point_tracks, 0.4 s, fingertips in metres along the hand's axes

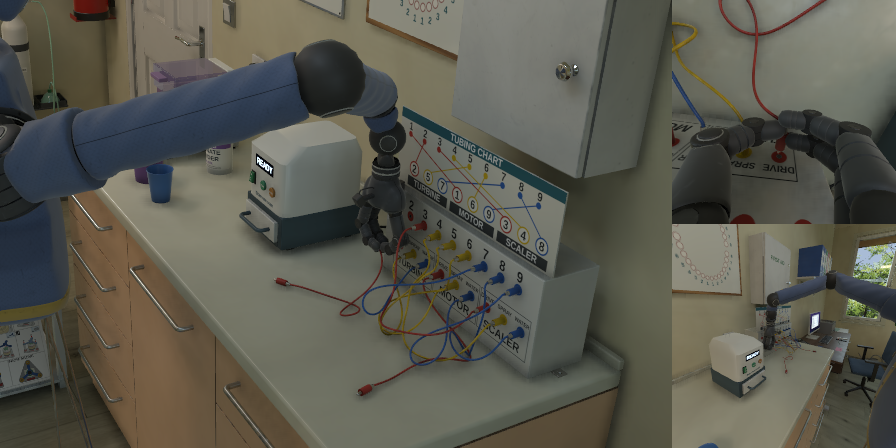R 101 55 2024, -2 89 46, -59 -38 71, 0, tips 0 -10 159, 15 3 158, -15 13 160. Base. Camera 1909, 5 -90 -44
0: (383.5, 198.8, 1.968)
1: (384.0, 249.9, 2.017)
2: (378.3, 246.2, 2.031)
3 thumb: (0.000, -0.010, 0.159)
4 index: (0.015, 0.003, 0.158)
5 middle: (-0.015, 0.013, 0.160)
base: (0.000, 0.000, 0.000)

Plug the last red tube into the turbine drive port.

0: (387.0, 198.0, 1.973)
1: (387.9, 249.1, 2.022)
2: (382.0, 245.5, 2.036)
3 thumb: (0.000, 0.003, 0.150)
4 index: (0.015, -0.004, 0.153)
5 middle: (-0.015, 0.001, 0.153)
